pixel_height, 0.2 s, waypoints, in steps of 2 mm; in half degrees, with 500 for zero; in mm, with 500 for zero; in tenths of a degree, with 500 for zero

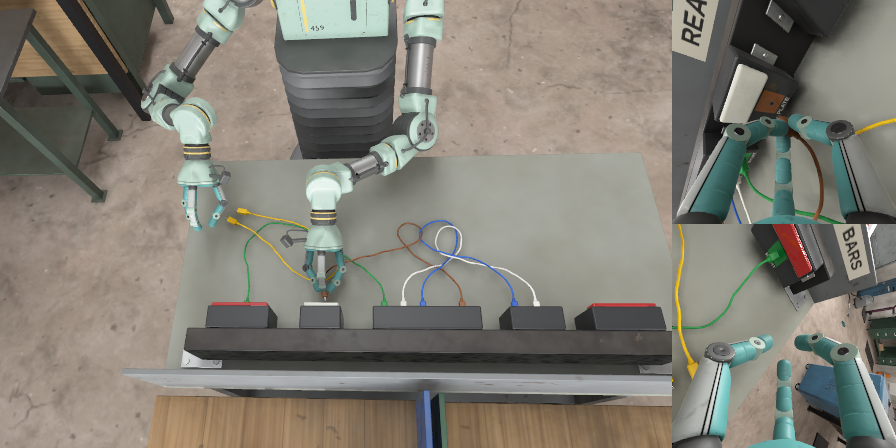R -390 993 480, -6 63 -77, -89 -39 -25, 29, tips 0 -23 147, 19 11 147, -20 11 147. L -109 1073 341, -4 53 -84, -85 43 31, 5, tips 0 15 146, 3 -2 141, -12 -8 146. Base. Camera 1988, -7 90 42, 100 7 0

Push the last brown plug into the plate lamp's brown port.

R201221497t500500500i500500500m500501500 L323292457504511500495t500491496i499500500m506513494
